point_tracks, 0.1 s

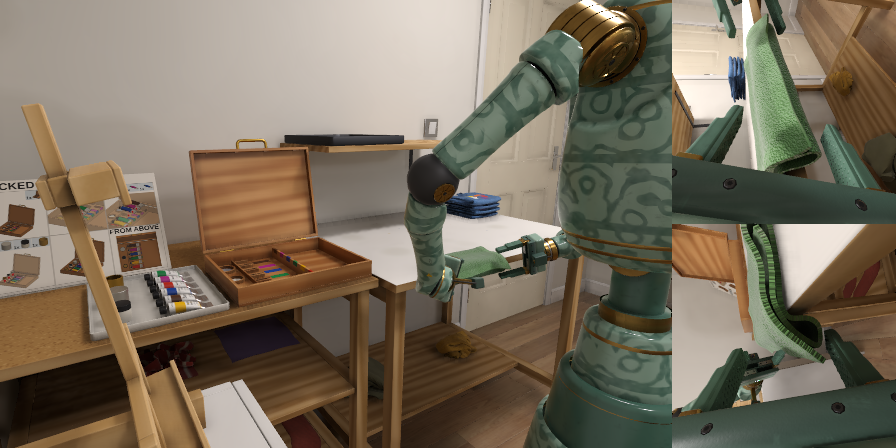R 495 116 1223, -96 28 2, 26 88 41, 80. L 323 143 1116, 48 7 87, -28 96 7, 80. Base. Camera 397, 0 -97 -23
0: (540.1, 250.7, 1.221)
1: (499.5, 247.5, 1.203)
2: (502.6, 275.6, 1.243)
10: (442.4, 277.5, 1.012)
11: (448.2, 293.1, 1.120)
12: (459.1, 258.1, 1.113)
base: (0.000, 0.000, 0.000)

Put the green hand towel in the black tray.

0: (533.9, 245.7, 1.238)
1: (495.4, 246.2, 1.211)
2: (500.2, 273.7, 1.251)
10: (435.1, 271.7, 1.028)
11: (445.1, 291.2, 1.127)
12: (456.5, 256.5, 1.124)
